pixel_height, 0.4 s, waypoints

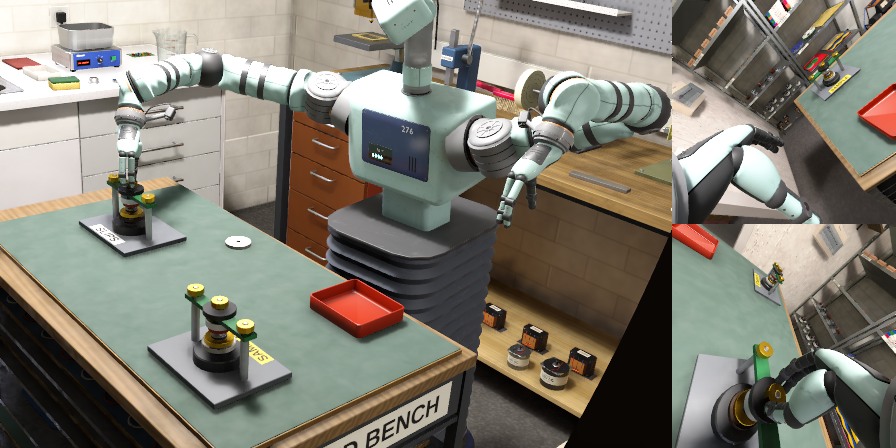R -390 629 1618, -1 100 0, -3 0 -100, 20, tips 14 23 104, 20 56 105, 5 56 105. L 334 485 1225, 0 100 0, 65 0 76, 81, tips 13 10 103, 18 -89 104, 3 -90 105. Camera 767, 3 40 92, 100 -7 0

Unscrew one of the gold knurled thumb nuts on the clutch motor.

R129179138500415499485t500507499i500497500m500497499 L517210282500500500500
